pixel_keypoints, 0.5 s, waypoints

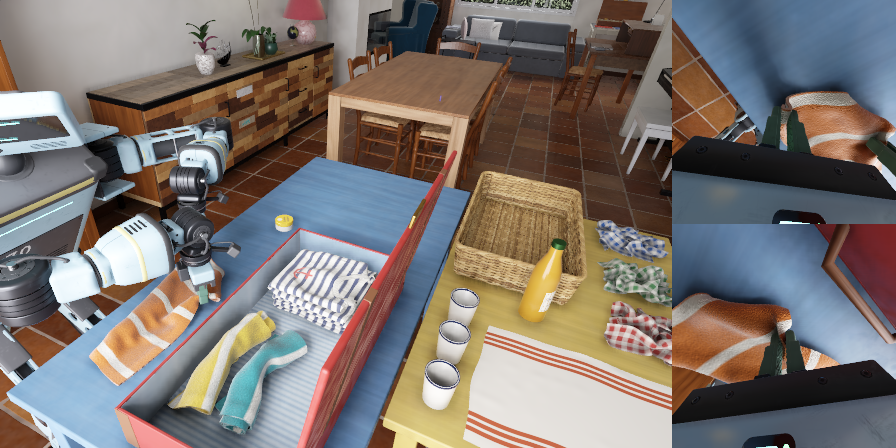R -324 176 1016, -8 81 58, 48 54 -69, 8. L -375 70 1156, 0 87 49, 43 45 -78, 10. Base. Camera 740, 4 -84 -54

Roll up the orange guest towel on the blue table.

R337517422348572434350587425 L352451453362517450361512446 B500500500
